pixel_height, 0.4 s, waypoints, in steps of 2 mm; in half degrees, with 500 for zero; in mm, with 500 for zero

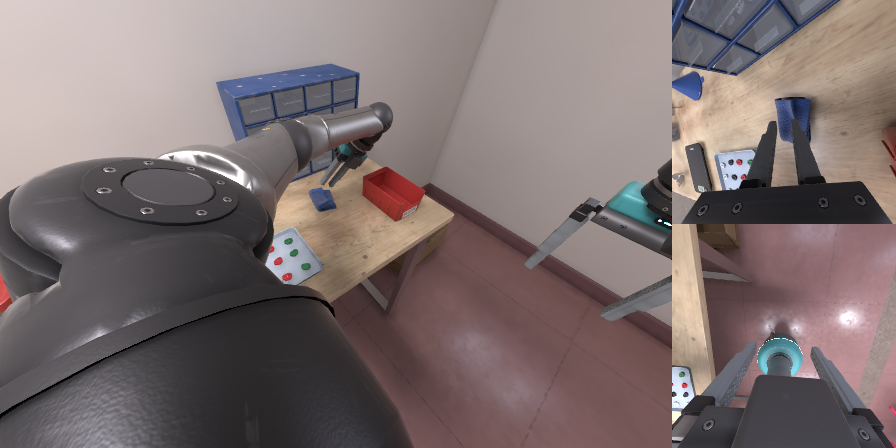R 316 273 150, 0 100 0, 58 0 -82, 80. L -24 404 561, -55 84 5, 80 50 33, 20. Camera 1262, 0 72 69, 100 0 0

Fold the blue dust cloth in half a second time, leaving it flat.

R570283494500500500500 L326185417499501507500
